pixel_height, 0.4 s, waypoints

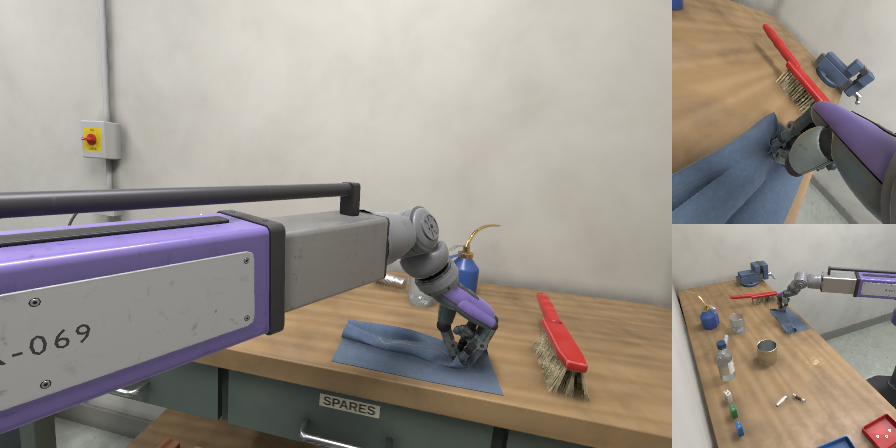R 224 284 521, 0 100 7, 100 0 3, 0, tips 16 40 122, 25 51 120, 6 48 123, -8 28 65, -17 31 57. Camera 310, 1 16 99, 100 -7 0

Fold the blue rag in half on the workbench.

R460353023500501500524t499484500i499518503m501519499r500501509l500501511
